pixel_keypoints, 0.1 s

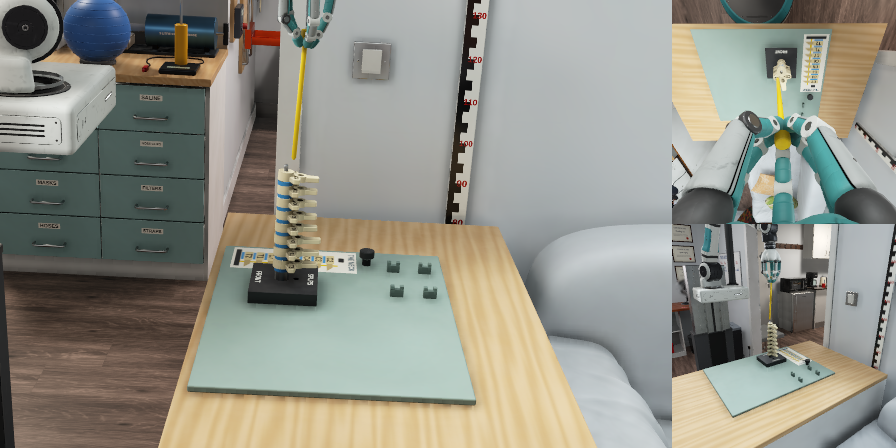R -53 -329 1729, -3 93 37, 81 -20 55, 4, tips 0 -13 146, 9 -4 147, 5 7 146, -6 6 149, -11 -4 146. Base. Camera 802, 6 -94 -35

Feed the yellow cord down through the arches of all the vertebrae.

R468139502466237506474235504t500504498i490507494m494492494r511489492l507503496
